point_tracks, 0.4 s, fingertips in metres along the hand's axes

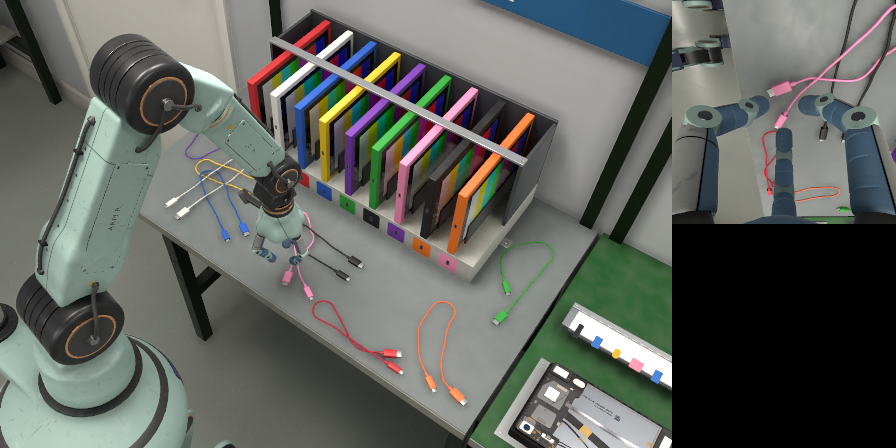R -106 58 1372, 1 61 79, 92 -31 23, 33, tips 0 -24 146, 21 12 147, -21 12 147. Base. Camera 1205, -1 -62 -79
0: (278.4, 214.9, 1.277)
1: (270.6, 255.8, 1.366)
2: (294.9, 247.6, 1.378)
3 thumb: (0.000, -0.024, 0.146)
4 index: (0.021, 0.012, 0.147)
5 middle: (-0.021, 0.012, 0.147)
base: (0.000, 0.000, 0.000)

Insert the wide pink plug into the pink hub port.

0: (278.7, 222.4, 1.300)
1: (271.2, 261.0, 1.391)
2: (295.9, 255.1, 1.398)
3 thumb: (0.000, -0.025, 0.147)
